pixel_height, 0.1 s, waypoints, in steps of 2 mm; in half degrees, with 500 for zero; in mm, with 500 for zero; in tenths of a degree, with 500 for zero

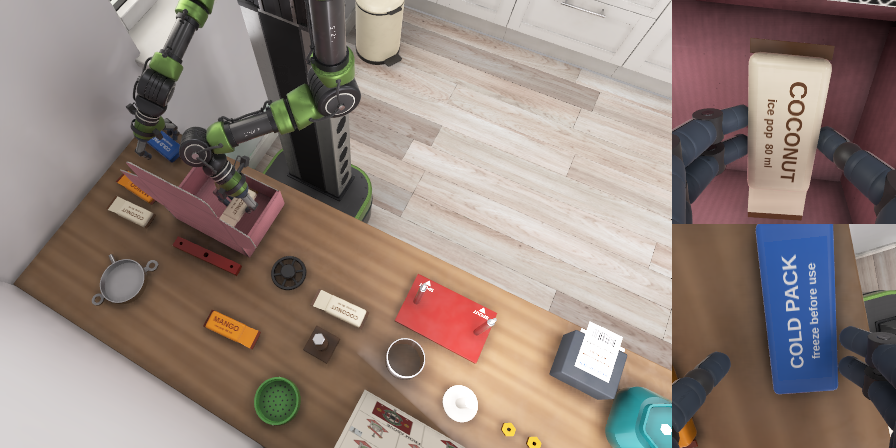R -584 1113 735, -15 98 12, 64 0 77, 77, tips 0 -47 146, 12 47 147, -12 47 147. L -323 1096 523, -8 100 -3, 87 5 -48, 43, tips 0 30 145, 12 -30 146, -12 -30 146. Base. Camera 1965, -5 92 39, 100 5 0

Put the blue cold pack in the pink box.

R161140419501500501501t500500500i500500500m500500500 L240209418504500492485t500490497i500508498m500508498 B500500500
